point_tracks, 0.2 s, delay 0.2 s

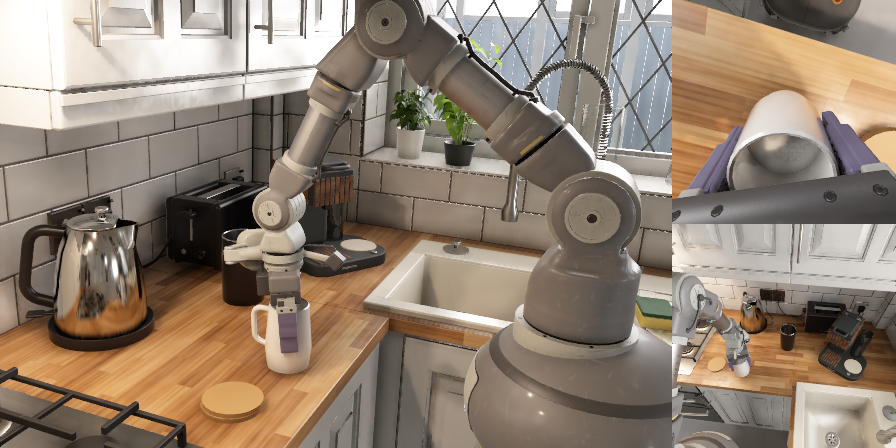R -80 186 1133, 5 96 29, 7 29 -96, 77. Camera 564, 4 -96 -28
0: (283.1, 266.3, 1.098)
1: (287.9, 320.4, 1.179)
2: (288.3, 345.7, 1.086)

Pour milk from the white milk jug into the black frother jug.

0: (267.7, 223.0, 1.113)
1: (272.8, 280.5, 1.189)
2: (272.0, 299.7, 1.106)
